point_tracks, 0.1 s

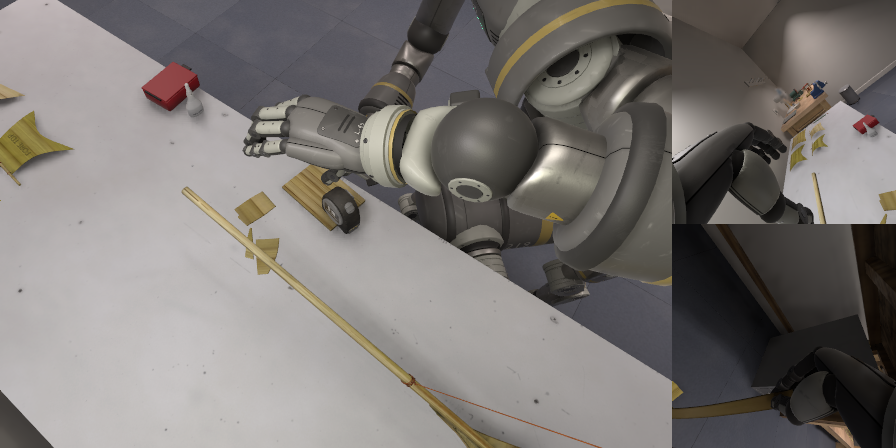R -51 -90 1181, -24 14 96, -81 52 -28, 0, tips 13 35 103, 18 44 106, 3 42 106, -10 38 102, -23 40 92. L -39 -72 468, -42 26 87, 80 56 21, 66, tips 12 0 104, 18 -79 105, 4 -78 106, -11 -79 102, -23 -80 90. Camera 1466, 1 -49 -87
0: (325.8, 177.3, 1.066)
1: (318.6, 186.5, 1.184)
2: (312.2, 190.3, 1.178)
3: (0.013, 0.035, 0.103)
4: (0.018, 0.044, 0.106)
5: (0.003, 0.042, 0.106)
6: (-0.010, 0.038, 0.102)
7: (-0.023, 0.040, 0.092)
10: (348.6, 93.4, 0.363)
11: (330.5, 177.1, 0.477)
12: (262.0, 127.2, 0.459)
13: (0.012, 0.000, 0.104)
14: (0.018, -0.079, 0.105)
15: (0.004, -0.078, 0.106)
16: (-0.011, -0.079, 0.102)
17: (-0.023, -0.080, 0.090)

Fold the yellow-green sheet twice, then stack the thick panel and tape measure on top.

0: (325.9, 181.3, 1.082)
1: (318.7, 190.0, 1.200)
2: (312.5, 193.8, 1.194)
3: (0.016, 0.066, 0.083)
4: (0.015, 0.019, 0.091)
5: (0.004, 0.027, 0.096)
10: (349.9, 91.5, 0.362)
11: (331.1, 176.0, 0.475)
12: (262.3, 125.6, 0.457)
